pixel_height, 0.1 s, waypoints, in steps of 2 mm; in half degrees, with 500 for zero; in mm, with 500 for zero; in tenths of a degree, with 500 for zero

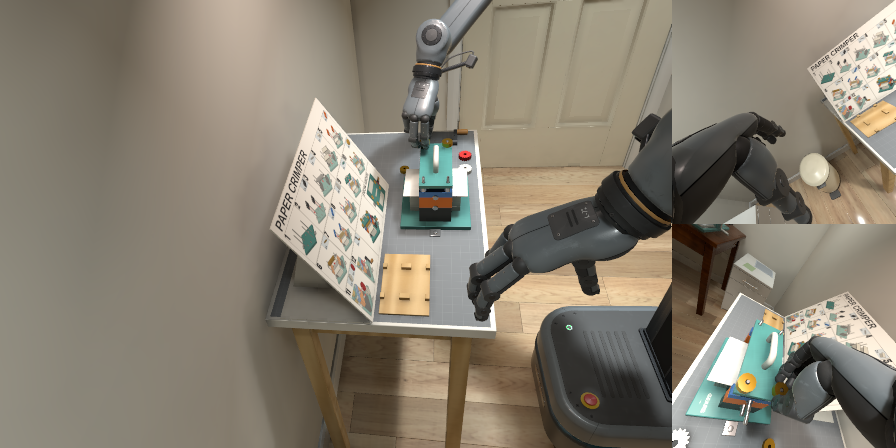R 119 664 942, 0 100 -1, -48 0 -88, 16, tips 16 28 124, 25 60 125, 6 61 124, -13 42 57. L 161 450 336, 0 100 0, 100 0 -9, 96, tips 17 13 122, 29 -106 123, 6 -107 125, -18 -107 121. Base. Camera 1609, -9 69 72, 99 14 0

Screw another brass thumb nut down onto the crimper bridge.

R424140472500570500486t502513497i499491497m500494498r500499500 L532285579499501500500 B500500500
